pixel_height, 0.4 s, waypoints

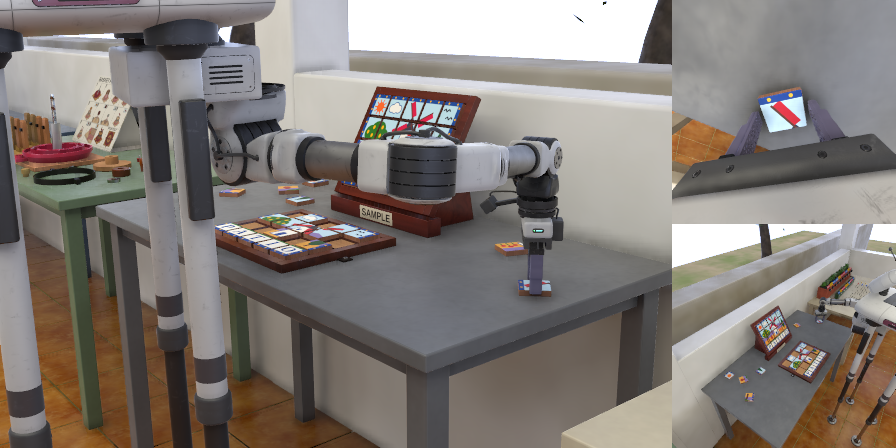R 340 491 1447, 0 100 1, 17 0 99, 65. Base. Camera 512, -1 25 97, 100 3 0

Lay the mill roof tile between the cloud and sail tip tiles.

R533276027501502500485 B499500500
